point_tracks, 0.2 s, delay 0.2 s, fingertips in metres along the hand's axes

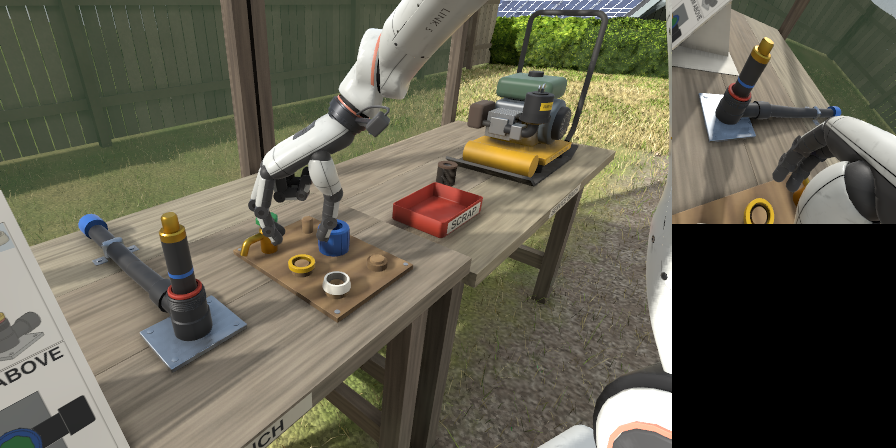R -60 11 678, 1 88 48, -100 -1 4, 54, tips 21 29 177, 34 104 178, 9 104 178, -14 57 94, -30 56 84. Base. Camera 427, 0 -88 -48
0: (294.6, 161.2, 0.620)
1: (320.9, 229.7, 0.676)
2: (276.9, 229.2, 0.679)
3 thumb: (0.021, 0.029, 0.177)
4 index: (0.034, 0.104, 0.178)
5 middle: (0.009, 0.104, 0.178)
6 ring: (-0.014, 0.057, 0.094)
7 little: (-0.030, 0.056, 0.084)
base: (0.000, 0.000, 0.000)

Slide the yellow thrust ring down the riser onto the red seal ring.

0: (297.4, 190.5, 0.644)
1: (322.1, 254.7, 0.699)
2: (279.6, 253.7, 0.703)
